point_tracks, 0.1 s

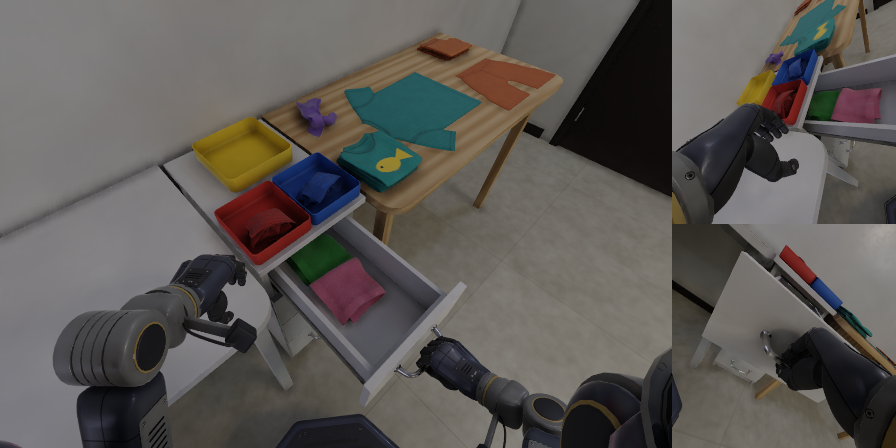R 193 309 685, -26 36 90, -63 -77 13, 0, tips 16 47 122, 20 54 126, 5 45 123, -12 51 121, -26 63 109. L -172 121 526, 2 51 86, -11 86 -50, 44, tips 15 -17 124, 21 -76 125, 4 -76 125, -13 -77 121, -27 -79 109. Base. Head -6 52. Camera 1370, 0 -62 -78
0: (457.7, 368.2, 0.578)
1: (427.2, 369.1, 0.684)
2: (421.1, 361.5, 0.687)
3: (0.016, 0.047, 0.122)
4: (0.020, 0.054, 0.126)
5: (0.005, 0.045, 0.123)
6: (-0.012, 0.051, 0.121)
7: (-0.026, 0.063, 0.109)
10: (205.0, 268.5, 0.422)
11: (226.4, 315.4, 0.510)
12: (236.9, 277.8, 0.542)
13: (0.015, -0.017, 0.124)
14: (0.021, -0.076, 0.125)
15: (0.004, -0.076, 0.125)
16: (-0.013, -0.077, 0.121)
17: (-0.027, -0.079, 0.109)
base: (0.000, 0.000, 0.000)
head: (-0.098, 0.899)

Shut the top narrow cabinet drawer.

0: (458.0, 368.2, 0.576)
1: (427.5, 369.1, 0.682)
2: (421.3, 361.3, 0.685)
3: (0.021, 0.074, 0.107)
4: (0.020, 0.032, 0.116)
5: (0.005, 0.042, 0.121)
6: (-0.012, 0.048, 0.120)
10: (194.3, 272.7, 0.419)
11: (217.6, 319.4, 0.506)
12: (229.5, 281.1, 0.538)
14: (0.021, -0.077, 0.125)
15: (0.005, -0.077, 0.125)
